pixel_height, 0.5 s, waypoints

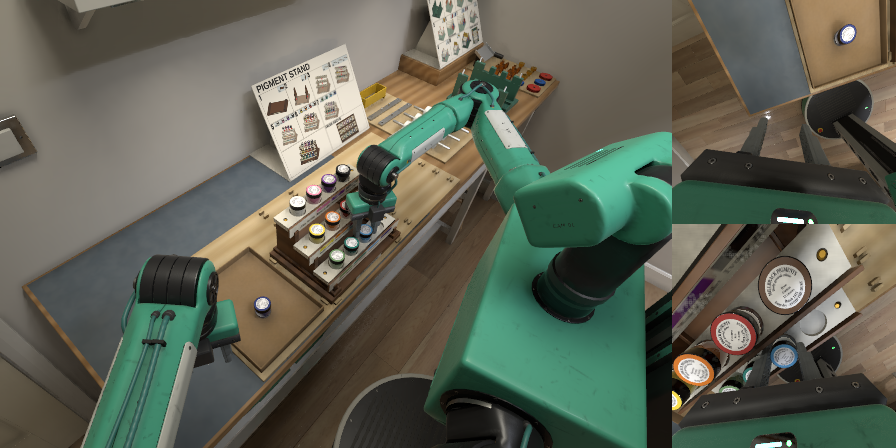R 133 734 651, 0 100 0, 94 0 34, 37. L -153 613 254, 0 100 0, 94 0 34, 48. Camera 832, 6 74 67, 100 -8 0

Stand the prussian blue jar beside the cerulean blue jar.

R364228100500500500515 L206359221
